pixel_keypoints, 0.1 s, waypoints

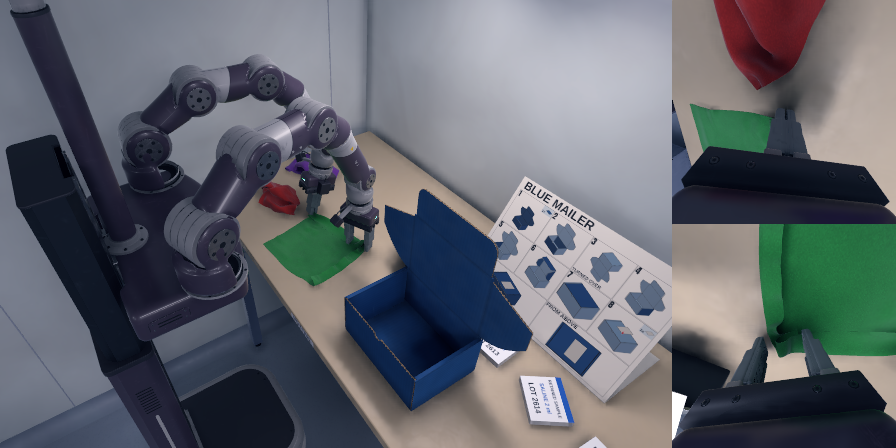R 64 49 1356, 2 76 65, -84 -35 42, 50. L -73 -45 1469, -20 82 53, 83 -15 54, 2. Base. Camera 951, -3 -75 -66

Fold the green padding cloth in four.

R523468491534525491512512491 L482424500479476502471477498 B500501500
